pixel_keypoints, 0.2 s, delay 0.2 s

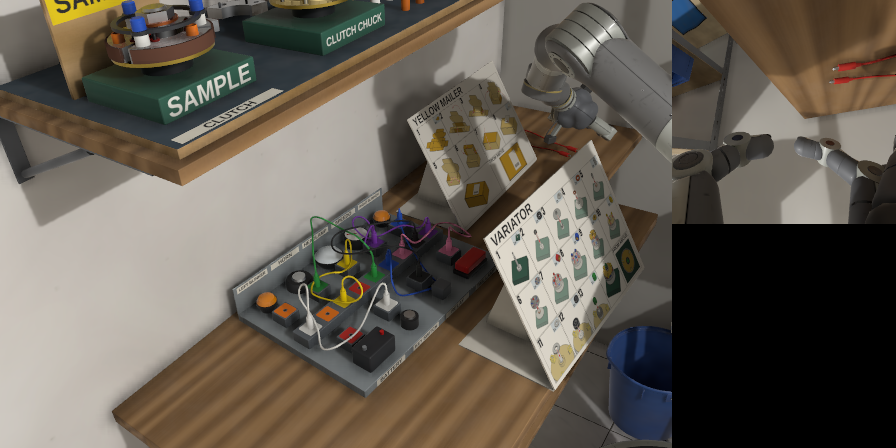R 664 -242 1627, 70 29 66, -46 -52 72, 22, tips 0 -23 158, 30 125 157, 0 21 160, -30 125 157. Base. Camera 1739, -8 -83 -55

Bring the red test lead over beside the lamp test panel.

R739303528764341528758328522t500500500i500500501m500500500r500501500
